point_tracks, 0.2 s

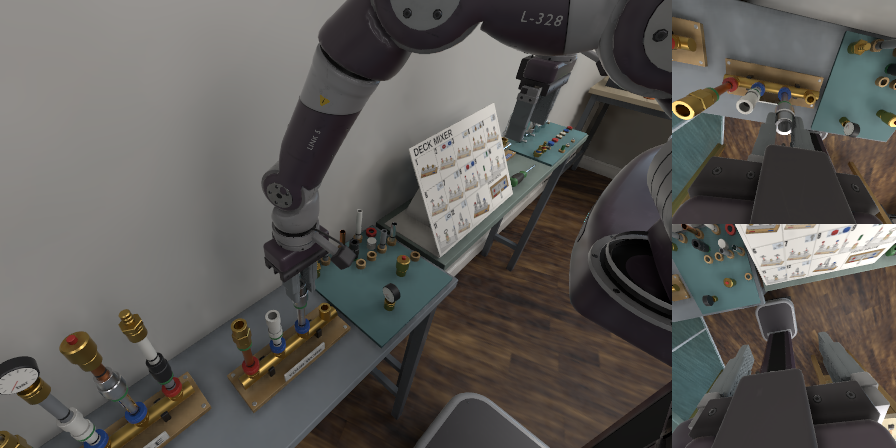R 369 -190 677, -1 76 65, 72 -45 53, 94. L -62 112 616, -2 75 66, 72 -44 53, 24. Base. Camera 677, 1 -76 -65
0: (552.4, 57.4, 0.599)
1: (513.3, 133.2, 0.647)
2: (539.2, 115.4, 0.707)
10: (295.8, 237.0, 0.538)
11: (309.3, 280.2, 0.628)
12: (289.7, 293.9, 0.605)
base: (0.000, 0.000, 0.000)

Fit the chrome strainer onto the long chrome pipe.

0: (552.9, 57.6, 0.599)
1: (513.7, 133.3, 0.647)
2: (539.5, 115.6, 0.707)
10: (295.3, 235.0, 0.536)
11: (311.9, 276.8, 0.629)
12: (286.4, 294.5, 0.599)
